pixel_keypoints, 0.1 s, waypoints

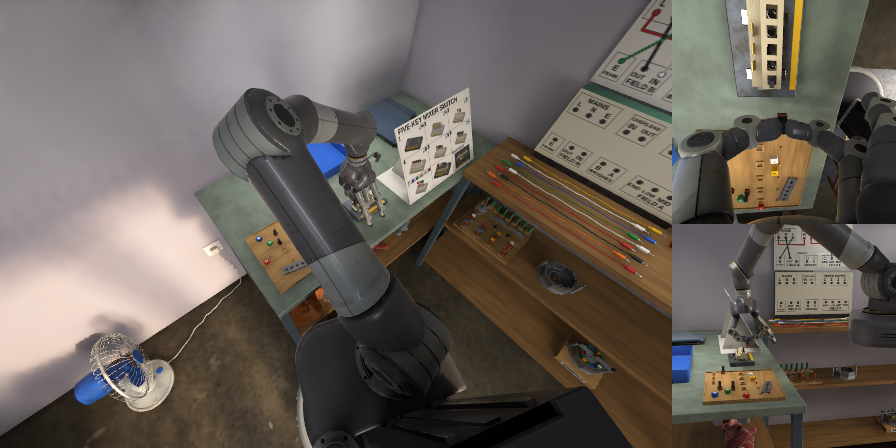R 70 -80 933, 5 62 78, 63 59 -51, 1, tips 0 -14 157, 30 97 176, 0 11 159, -30 100 175. Camera 830, 0 -57 -82

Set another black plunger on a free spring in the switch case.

R524417509522455506524458511t500503498i500498501m500495497r500500500
